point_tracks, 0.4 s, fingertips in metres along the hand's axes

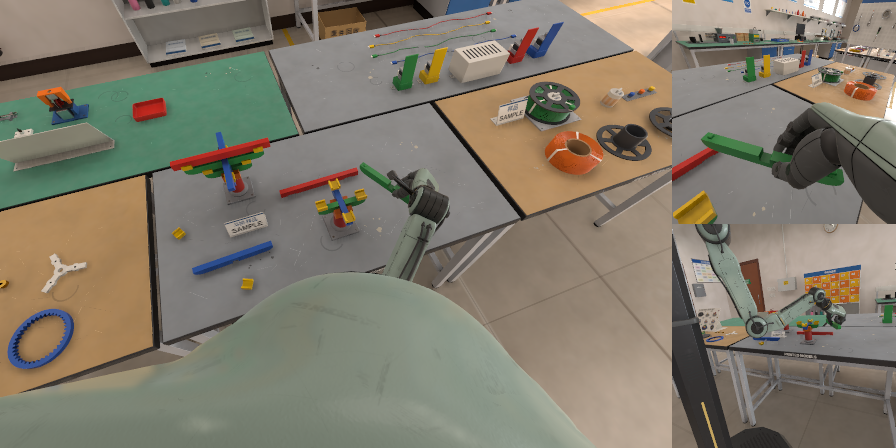R 197 -104 896, -35 12 93, 70 -62 35, 12, tips 20 40 149, 31 70 150, 8 71 150, -14 52 67. Base. Head 10 60. Camera 870, 0 -50 -87
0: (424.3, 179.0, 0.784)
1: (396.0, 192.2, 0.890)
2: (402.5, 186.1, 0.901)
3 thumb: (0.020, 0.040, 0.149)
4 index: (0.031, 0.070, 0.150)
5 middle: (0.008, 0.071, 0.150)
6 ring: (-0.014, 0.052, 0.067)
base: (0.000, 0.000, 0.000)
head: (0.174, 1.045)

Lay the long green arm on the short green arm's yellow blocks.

0: (416.9, 166.2, 0.753)
1: (387.0, 184.7, 0.852)
2: (389.7, 179.8, 0.860)
3 thumb: (0.023, 0.067, 0.139)
4 index: (0.028, 0.056, 0.144)
5 middle: (0.007, 0.057, 0.144)
